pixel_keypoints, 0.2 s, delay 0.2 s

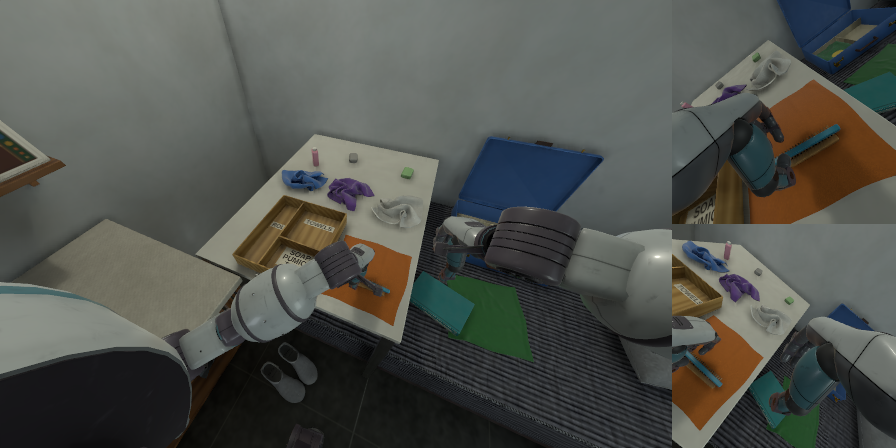R 258 87 539, 0 66 75, 21 -73 65, 60, tips 21 18 153, 30 98 154, 6 98 154. L 75 165 720, 0 66 75, -45 67 -59, 12, tips 24 -35 133, 26 -81 136, 9 -54 93. Base. Head 22 49. Camera 690, 0 -66 -75

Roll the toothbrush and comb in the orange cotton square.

R626504499607576494604530503t500499500i500500500m500500500 L509536460505576463512561470t500500500i500500500m500500500 B500500500
